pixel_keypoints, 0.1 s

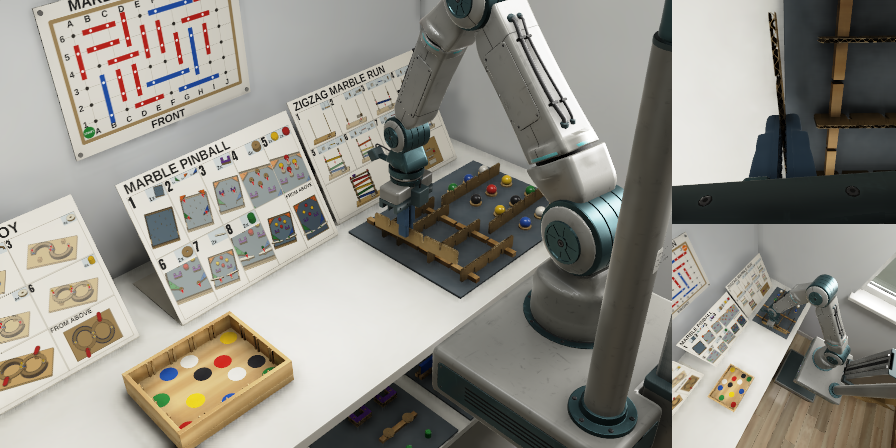R 143 10 1527, 5 82 57, 69 -43 58, 3. Base. Camera 1741, -6 -82 -57

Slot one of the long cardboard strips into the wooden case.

R550438481548518482552511481 B500500500
